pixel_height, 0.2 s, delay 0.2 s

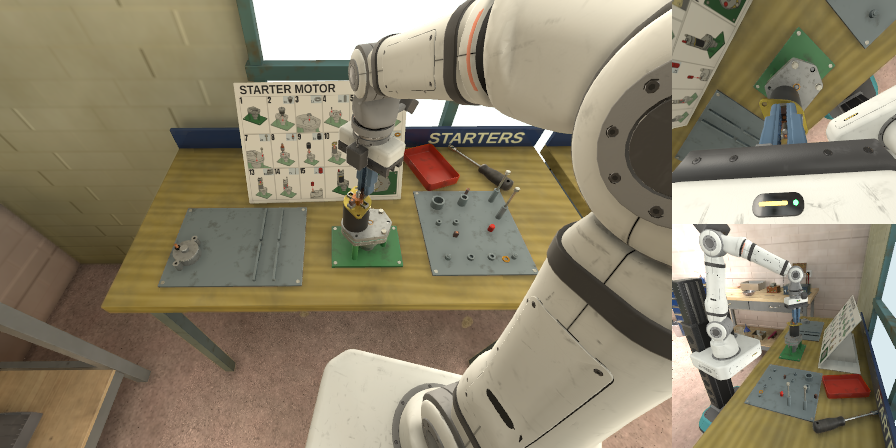R 59 419 422, 0 100 0, 72 0 -70, 7. Camera 605, 0 79 62, 100 0 0

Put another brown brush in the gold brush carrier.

R365188179500500500493
